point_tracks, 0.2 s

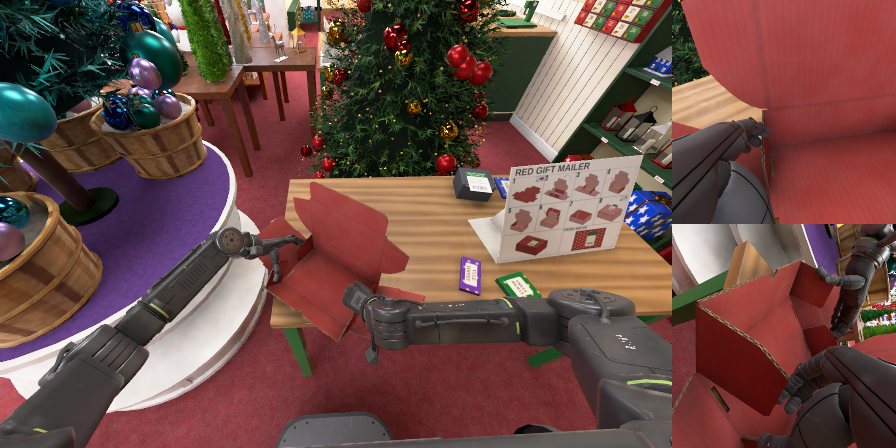R 65 205 646, 29 31 90, -82 -40 40, 27, tips 13 19 104, 17 59 105, 3 59 105, -10 59 102, -23 61 92. L -127 112 728, 51 75 41, -40 64 -66, 81, tips 13 32 89, 18 -111 89, 3 -111 91, -11 -111 87, -26 -105 71. Base. Head -3 49. Camera 688, 0 -66 -75
0: (349.0, 301.3, 0.538)
1: (368.2, 307.8, 0.637)
2: (352.4, 298.1, 0.656)
3: (0.013, 0.019, 0.104)
4: (0.017, 0.059, 0.105)
5: (0.003, 0.059, 0.105)
6: (-0.010, 0.059, 0.102)
7: (-0.023, 0.061, 0.092)
10: (265.1, 231.3, 0.678)
11: (281.7, 275.3, 0.695)
12: (299.8, 249.6, 0.761)
13: (0.013, 0.032, 0.089)
14: (0.018, -0.111, 0.089)
15: (0.003, -0.111, 0.091)
16: (-0.011, -0.111, 0.087)
17: (-0.026, -0.105, 0.071)
base: (0.000, 0.000, 0.000)
head: (-0.048, 0.850)

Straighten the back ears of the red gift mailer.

0: (341.2, 314.1, 0.527)
1: (362.6, 317.1, 0.626)
2: (346.9, 307.0, 0.645)
3: (0.012, 0.019, 0.104)
5: (0.003, 0.058, 0.105)
7: (-0.023, 0.061, 0.091)
10: (266.0, 232.6, 0.685)
11: (281.7, 276.8, 0.697)
12: (299.7, 252.0, 0.766)
14: (0.006, -0.095, 0.096)
16: (-0.011, -0.111, 0.088)
17: (-0.026, -0.105, 0.069)
